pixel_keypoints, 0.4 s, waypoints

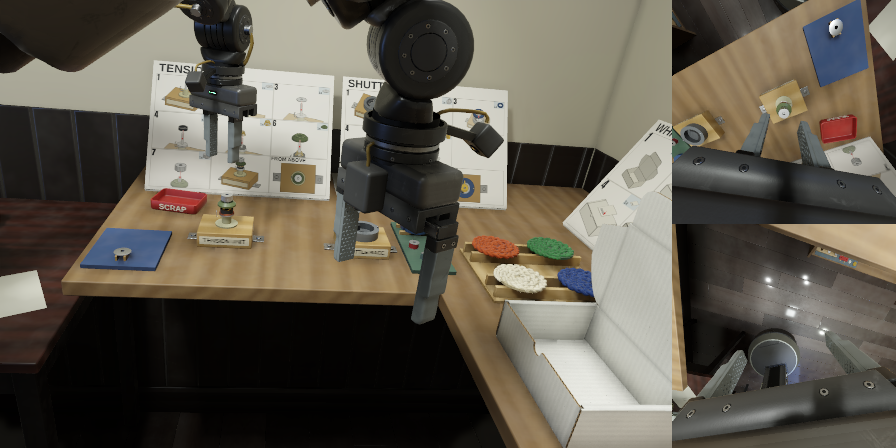R 43 49 494, -10 90 41, 56 39 -73, 110. L -200 -126 915, -10 91 41, -85 -29 44, 40. Camera 462, 10 -90 -41

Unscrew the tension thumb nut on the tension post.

R563396501505533501591629501 L390309523389400536388417508
